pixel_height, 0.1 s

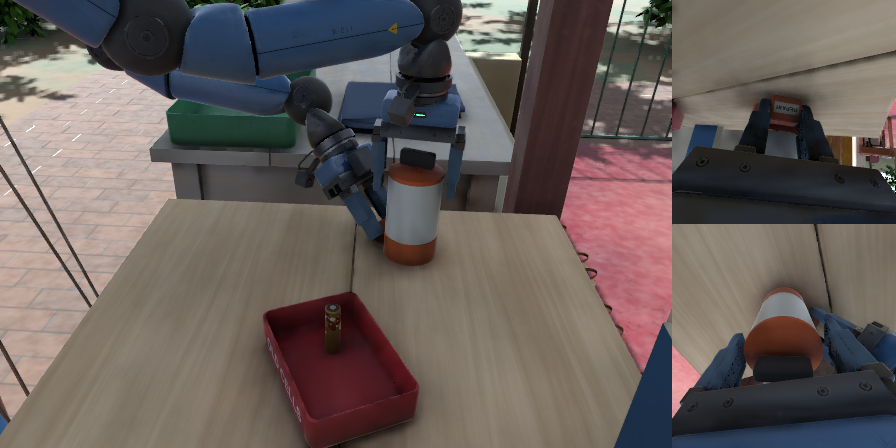R 111 345 697, 0 100 0, -97 0 23, 89. L 75 435 737, 52 70 -48, 69 0 73, 33. Base. Camera 457, 0 51 86, 100 -1 0

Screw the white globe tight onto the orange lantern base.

R414183112500448500500 L382224022500500500467 B500500500
